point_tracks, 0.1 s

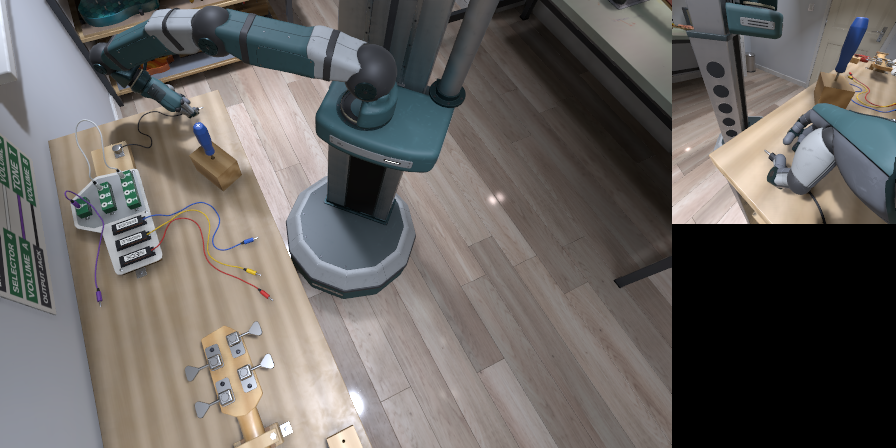R -420 -342 1131, 36 3 93, 66 70 -28, 10, tips 17 29 107, 17 65 108, 6 44 74. Base. Camera 1712, 3 -43 -90
0: (160.0, 92.5, 1.019)
1: (189.3, 103.5, 1.135)
2: (195.0, 109.8, 1.127)
3: (0.017, 0.029, 0.107)
4: (0.017, 0.065, 0.108)
5: (0.006, 0.044, 0.074)
base: (0.000, 0.000, 0.000)

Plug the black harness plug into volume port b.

0: (161.1, 93.6, 1.026)
1: (190.5, 104.7, 1.142)
2: (196.1, 110.8, 1.133)
4: (0.018, 0.065, 0.107)
